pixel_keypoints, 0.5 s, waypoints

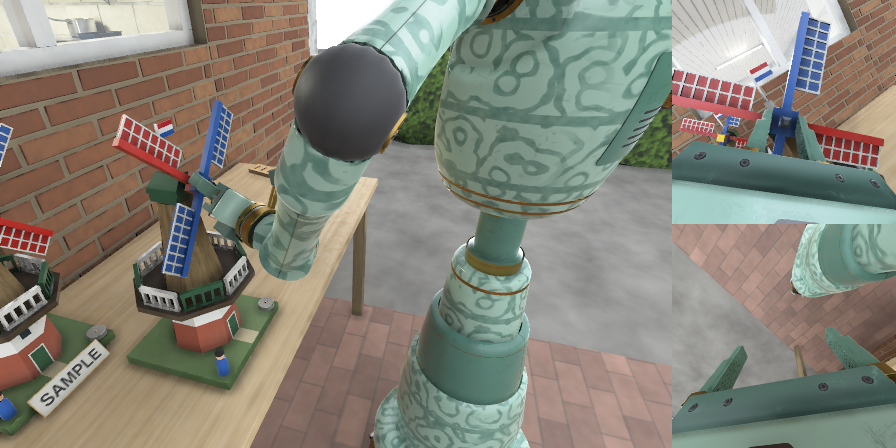R 510 -151 1109, 1 86 50, -74 34 -58, 110. L -223 -66 650, -75 -50 44, 35 27 90, 33. Base. Camera 1402, -1 -86 -51

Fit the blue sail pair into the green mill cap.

R682361501682413500661430500 L419488514374443484367436529 B500500500
